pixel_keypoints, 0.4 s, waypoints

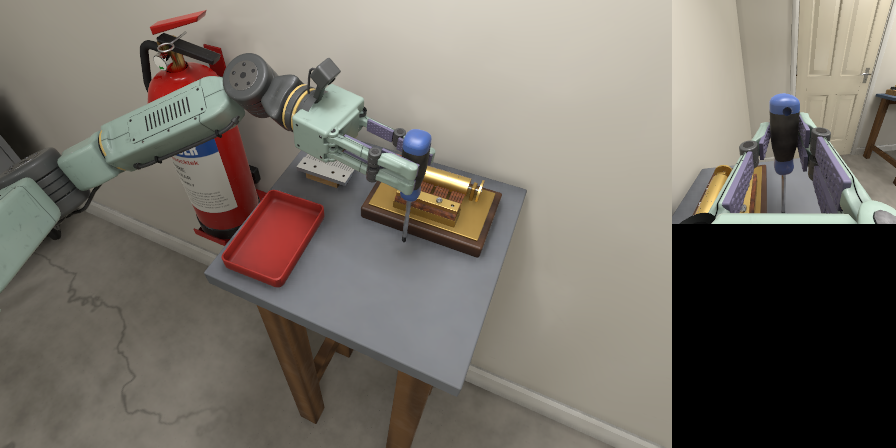R 89 -73 531, 81 47 -34, -58 65 -48, 32. Base. Camera 547, -5 -62 -78

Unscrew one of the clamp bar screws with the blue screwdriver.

R492372548579405531559439537
